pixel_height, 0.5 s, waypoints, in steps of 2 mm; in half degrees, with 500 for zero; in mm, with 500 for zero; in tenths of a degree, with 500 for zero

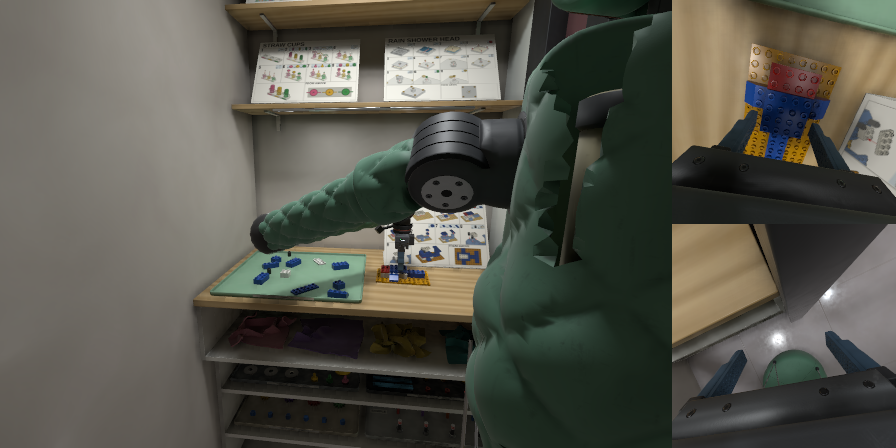R 586 447 780, 11 94 32, 95 0 -32, 110. L 240 417 1173, 0 100 1, 16 -1 99, 72. Base. Camera 472, 0 22 98, 100 0 0

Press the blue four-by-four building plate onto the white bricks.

L398263027500500500466 B500500500
